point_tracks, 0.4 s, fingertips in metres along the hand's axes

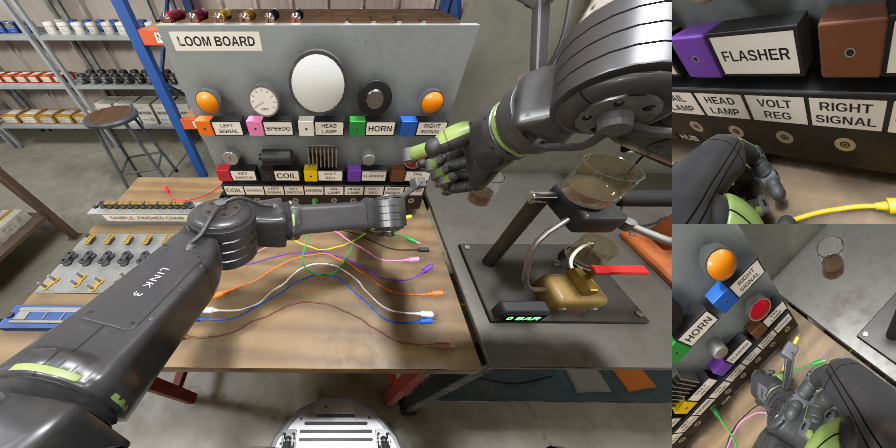R 112 -89 371, -74 14 66, 67 1 75, 11, tips 18 28 106, 17 65 107, 6 44 74, -10 40 66, -21 39 60. L 117 -2 702, 33 46 82, 58 59 -56, 5, tips 18 -32 106, 18 -62 107, 6 -43 74, -10 -40 66, -21 -39 60. Base. Head 0 47. Camera 529, 0 -68 -73
0: (504.0, 134.3, 0.292)
1: (404.4, 162.0, 0.359)
2: (413.5, 165.9, 0.382)
3 thumb: (0.018, 0.028, 0.106)
4 index: (0.017, 0.065, 0.107)
5 middle: (0.006, 0.044, 0.074)
6 ring: (-0.010, 0.040, 0.066)
7 little: (-0.021, 0.039, 0.060)
10: (366.6, 199.6, 0.603)
11: (379.0, 224.8, 0.695)
12: (373.0, 219.6, 0.709)
13 thumb: (0.018, -0.032, 0.106)
14 index: (0.018, -0.062, 0.107)
15 middle: (0.006, -0.043, 0.074)
16 ring: (-0.010, -0.040, 0.066)
17 little: (-0.021, -0.039, 0.060)
base: (0.000, 0.000, 0.000)
head: (0.000, 0.822)

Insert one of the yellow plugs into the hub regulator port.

0: (504.0, 134.2, 0.292)
1: (404.4, 162.0, 0.359)
2: (413.5, 165.9, 0.382)
10: (371.7, 199.7, 0.606)
11: (382.6, 223.9, 0.701)
12: (375.9, 219.0, 0.714)
15 middle: (0.007, -0.044, 0.074)
head: (0.002, 0.821)
